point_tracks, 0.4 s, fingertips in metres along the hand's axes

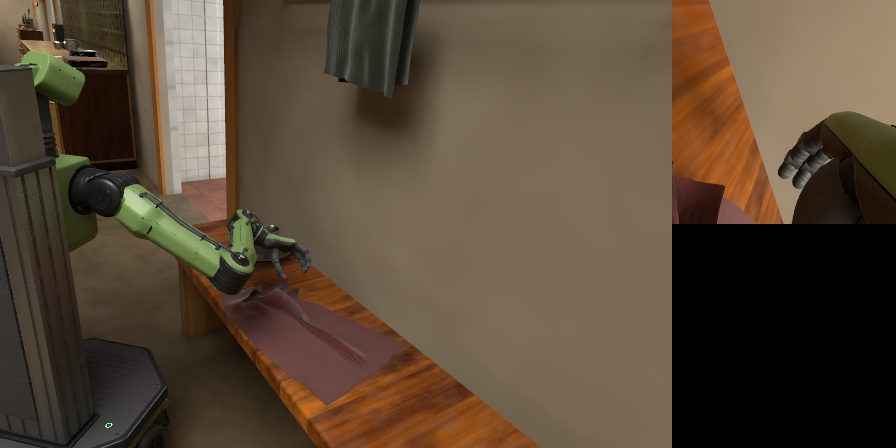R -130 150 1472, 42 88 -20, 80 -26 54, 62, tips 15 8 125, 21 85 125, 4 85 125, -12 86 121. Camera 796, 7 -93 -37
0: (277.8, 236.9, 1.496)
1: (281.9, 275.4, 1.450)
2: (304.2, 267.0, 1.494)
3 thumb: (0.015, 0.008, 0.125)
4 index: (0.021, 0.085, 0.125)
5 middle: (0.004, 0.085, 0.125)
6 ring: (-0.012, 0.086, 0.121)

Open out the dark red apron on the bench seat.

0: (264.0, 234.7, 1.520)
1: (263.8, 274.1, 1.494)
2: (286.0, 266.8, 1.538)
6 ring: (-0.013, 0.086, 0.121)
